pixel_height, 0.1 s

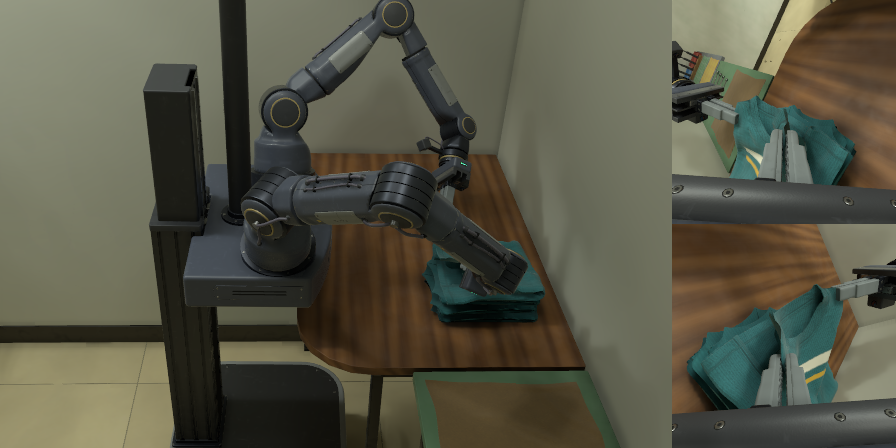R 317 1015 1331, -13 56 82, 35 -75 56, 4. L 282 993 1497, -19 54 -82, -37 74 57, 4. Base. Camera 1163, 2 57 82, 100 -3 0

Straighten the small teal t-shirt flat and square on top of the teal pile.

R464266141499500495501 L439217156501500493496 B500500500
